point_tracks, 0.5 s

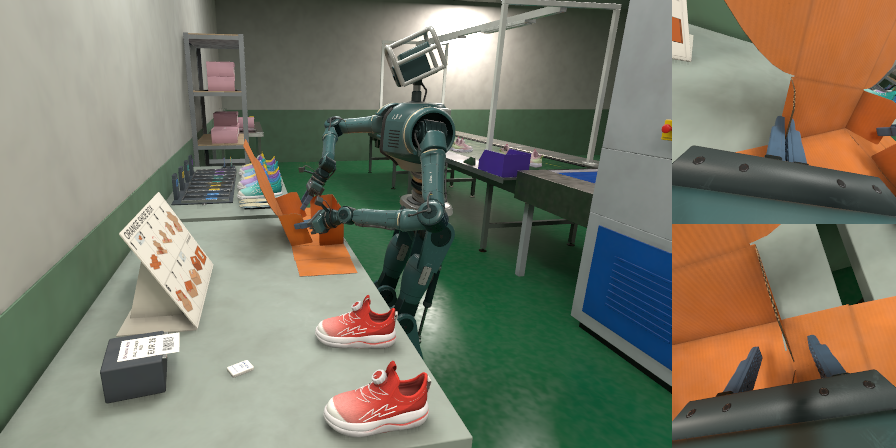R -147 -83 1925, -53 83 16, -17 -29 94, 64. L -140 6 1618, -87 17 46, 35 -45 82, 1. Base. Camera 587, 1 -95 -30
0: (315.8, 181.1, 1.905)
1: (302.5, 206.7, 1.885)
2: (300.7, 201.8, 1.965)
10: (325.1, 218.9, 1.562)
11: (298.5, 223.2, 1.626)
12: (296.1, 225.8, 1.609)
base: (0.000, 0.000, 0.000)

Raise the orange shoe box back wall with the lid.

0: (315.9, 181.4, 1.905)
1: (302.5, 206.8, 1.885)
2: (300.7, 202.0, 1.965)
10: (335.3, 231.4, 1.583)
11: (306.8, 227.1, 1.636)
12: (304.4, 228.7, 1.618)
